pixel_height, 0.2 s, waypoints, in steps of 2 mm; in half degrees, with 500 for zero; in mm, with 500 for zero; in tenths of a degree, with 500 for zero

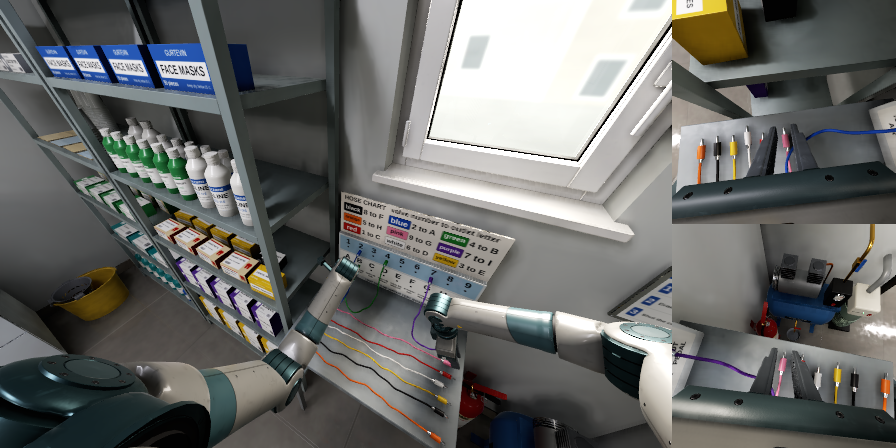R 389 799 304, 40 91 -14, -43 5 -90, 25. L -59 798 545, -34 91 25, 49 -5 87, 25. Base. Camera 1671, 0 62 79, 100 0 0

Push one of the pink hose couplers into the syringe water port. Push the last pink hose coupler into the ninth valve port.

R450359431500503500500 L323297431500502500500 B500500500
